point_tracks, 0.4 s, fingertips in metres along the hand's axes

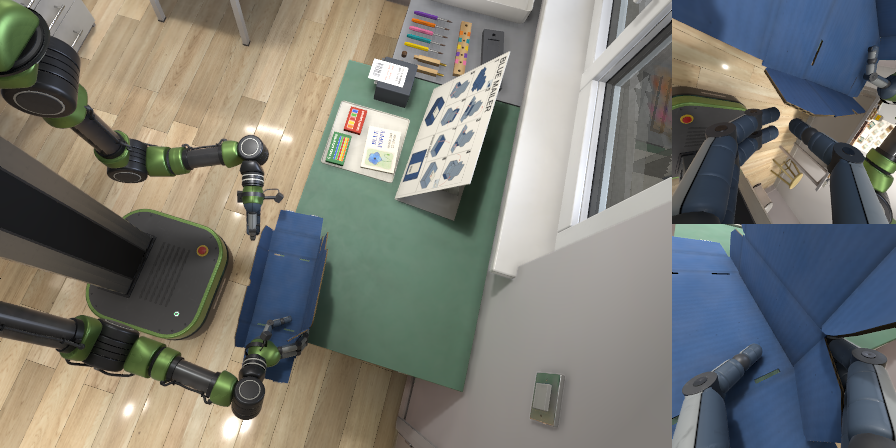R -111 285 1172, 66 -40 64, 74 46 -48, 48, tips 0 -33 145, 12 32 147, -12 32 146. L -242 25 1242, -9 86 51, 13 52 -85, 10, tips 0 14 145, 12 -13 147, -12 -13 147. Base. Camera 1995, 3 -29 -96
0: (261.1, 352.5, 1.096)
1: (286.2, 319.4, 1.188)
2: (303.6, 333.8, 1.155)
3 thumb: (0.000, -0.033, 0.145)
4 index: (0.012, 0.032, 0.147)
5 middle: (-0.012, 0.032, 0.146)
10: (251.8, 195.0, 1.181)
11: (251.8, 234.4, 1.229)
12: (252.2, 228.9, 1.254)
13 thumb: (0.000, 0.014, 0.145)
14 index: (0.012, -0.013, 0.147)
15 middle: (-0.012, -0.013, 0.147)
base: (0.000, 0.000, 0.000)

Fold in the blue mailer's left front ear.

0: (261.1, 350.6, 1.112)
1: (282.8, 316.6, 1.213)
2: (306.3, 335.8, 1.167)
3 thumb: (0.000, -0.060, 0.145)
4 index: (0.012, 0.032, 0.146)
5 middle: (-0.012, 0.032, 0.147)
10: (271.9, 192.6, 1.173)
11: (268.8, 232.8, 1.217)
12: (267.7, 227.4, 1.243)
15 middle: (-0.012, -0.014, 0.147)
